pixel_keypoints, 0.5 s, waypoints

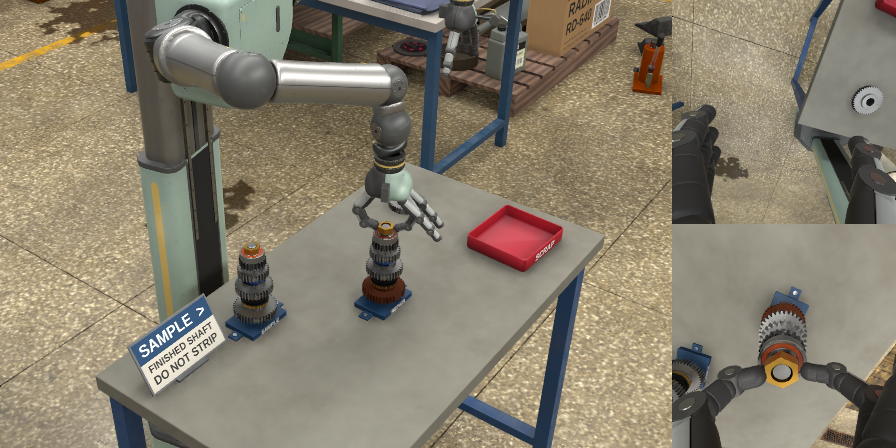R 101 11 1854, 0 83 56, 98 10 -15, 30, tips 0 -25 129, 23 102 129, 0 22 131, -23 102 130. L 299 -407 2295, 0 83 56, -43 50 -75, 126, tips 0 76 145, 23 -74 147, 0 -74 147, -23 -74 147. Base. Camera 2048, 0 -83 -56

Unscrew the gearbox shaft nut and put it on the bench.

R551429500543508497555504504t500514492i500492507m500477487r500492506 L623184500609270500629237500 B500500500
